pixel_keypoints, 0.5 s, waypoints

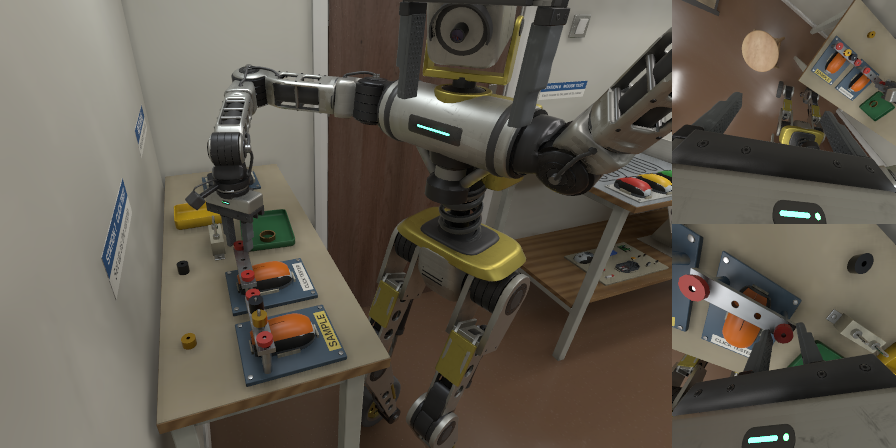R -206 39 846, -1 86 51, -89 -24 38, 34. L 110 -114 356, -2 86 51, -63 -40 66, 110. Base. Camera 555, 1 -86 -51

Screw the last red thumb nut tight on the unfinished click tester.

R397450500405532497403520502 L648103501 B500500500
